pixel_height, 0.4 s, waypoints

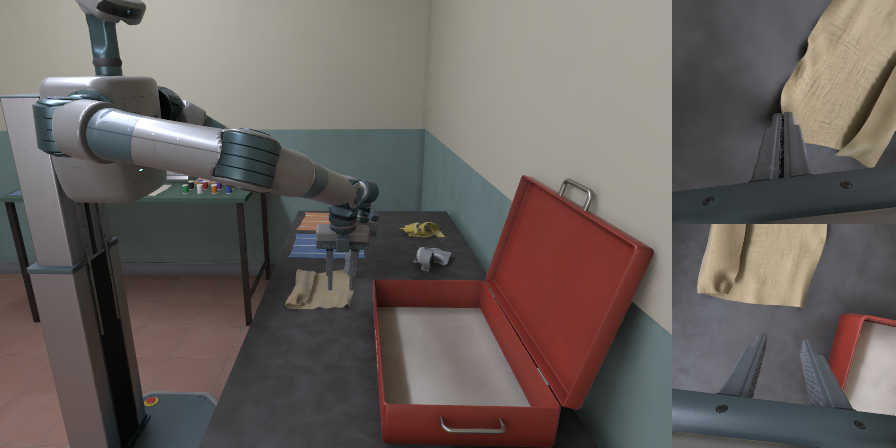R 8 528 1092, -3 99 14, 100 3 1, 44. L 37 607 1360, -19 97 -17, -81 -26 -53, 2. Base. Camera 625, 0 31 95, 100 1 0

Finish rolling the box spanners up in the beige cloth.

R342292049492506499500 L347269018503521492498 B500500500
